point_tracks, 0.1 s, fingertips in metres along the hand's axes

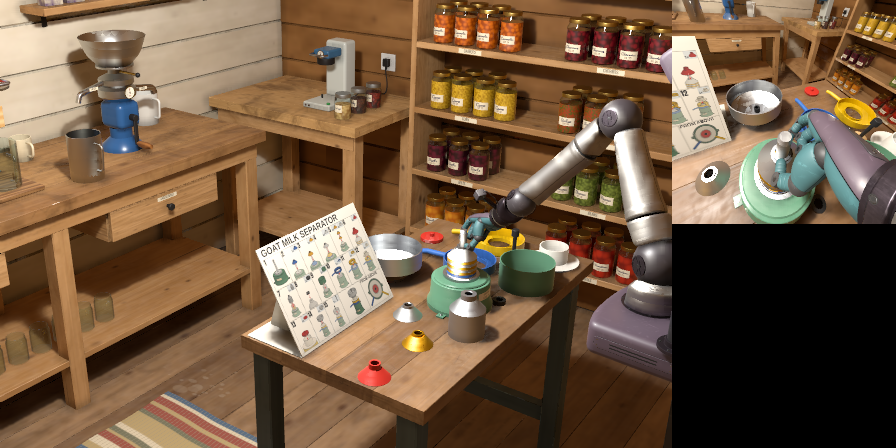R 357 63 2406, -49 83 27, -15 -38 91, 14, tips 17 26 107, 17 65 109, 7 45 62, -10 43 55, -22 41 51. Base. Camera 1178, 0 -92 -39
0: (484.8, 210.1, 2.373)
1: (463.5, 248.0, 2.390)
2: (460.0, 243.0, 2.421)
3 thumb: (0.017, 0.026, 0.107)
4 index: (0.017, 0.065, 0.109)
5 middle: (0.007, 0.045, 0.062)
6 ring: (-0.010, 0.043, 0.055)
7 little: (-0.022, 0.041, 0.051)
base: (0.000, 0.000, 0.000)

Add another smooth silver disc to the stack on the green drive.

0: (484.5, 210.0, 2.373)
1: (463.2, 247.9, 2.390)
2: (459.8, 243.0, 2.420)
3 thumb: (0.017, 0.025, 0.107)
4 index: (0.017, 0.066, 0.109)
6 ring: (-0.010, 0.044, 0.055)
7 little: (-0.021, 0.041, 0.051)
